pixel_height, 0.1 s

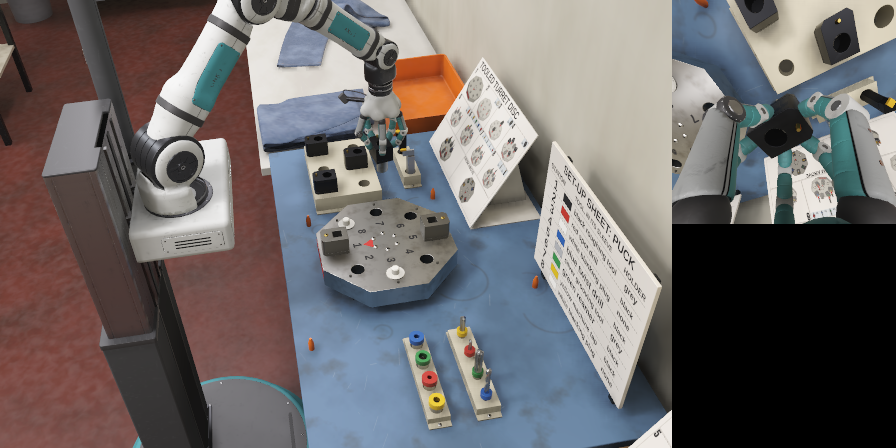R 54 1000 1525, 0 100 0, 95 0 31, 43, tips 0 -32 147, 36 -11 146, 15 24 146, -16 24 145, -37 -12 146. Base. Camera 1192, -4 64 77, 100 6 0

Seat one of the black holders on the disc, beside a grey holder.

R388149194499536500485t500523488i471509486m497473487r502475489l530509486
